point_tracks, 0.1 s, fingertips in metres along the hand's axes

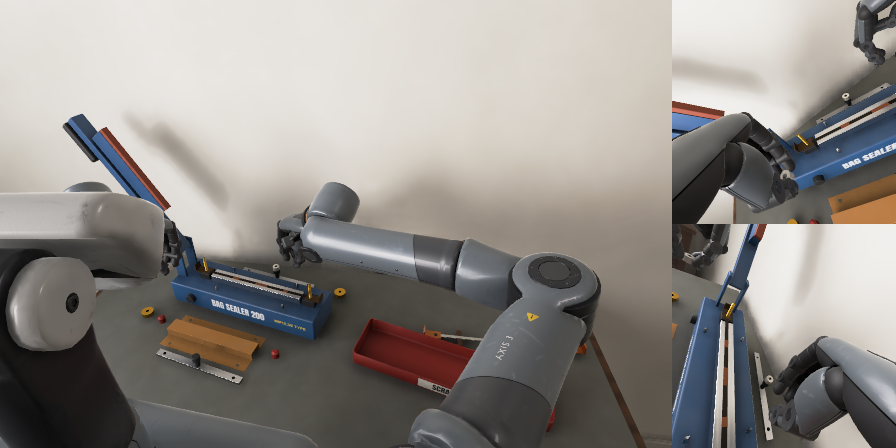R -90 71 881, -7 78 62, -57 -55 62, 12, tips 17 32 123, 25 61 125, 6 61 124, -13 40 67. L -333 79 825, 3 82 57, -16 57 -81, 8, tips 17 -35 124, 25 -60 125, 6 -60 125, -13 -42 59. Camera 673, -2 -84 -55
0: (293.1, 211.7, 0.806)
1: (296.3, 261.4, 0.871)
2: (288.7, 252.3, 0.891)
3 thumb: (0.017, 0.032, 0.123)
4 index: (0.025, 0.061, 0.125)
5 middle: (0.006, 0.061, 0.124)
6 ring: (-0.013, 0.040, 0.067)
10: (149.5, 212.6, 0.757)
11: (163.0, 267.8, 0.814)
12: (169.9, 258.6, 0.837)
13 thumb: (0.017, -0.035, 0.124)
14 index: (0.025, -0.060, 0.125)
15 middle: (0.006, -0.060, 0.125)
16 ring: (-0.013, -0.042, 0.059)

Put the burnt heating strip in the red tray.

0: (302.9, 217.3, 0.787)
1: (304.2, 267.4, 0.853)
2: (294.1, 258.6, 0.870)
10: (149.5, 212.6, 0.757)
11: (163.9, 266.4, 0.817)
12: (168.8, 259.9, 0.833)
13 thumb: (0.018, -0.038, 0.123)
14 index: (0.025, -0.058, 0.125)
15 middle: (0.006, -0.057, 0.124)
16 ring: (-0.013, -0.041, 0.060)
